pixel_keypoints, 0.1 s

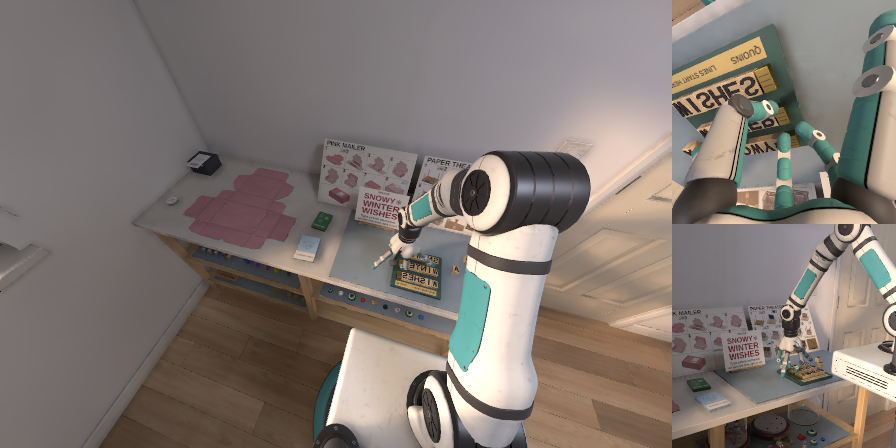R 254 140 876, 8 64 77, 1 -77 64, 33, tips 0 -25 147, 111 -36 131, 14 19 146, -15 21 147, -109 -35 133. Base. Camera 828, 0 -62 -78

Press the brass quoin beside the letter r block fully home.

R568527507565565501561543510t500500500i502499499m500501500r500500500l497499497
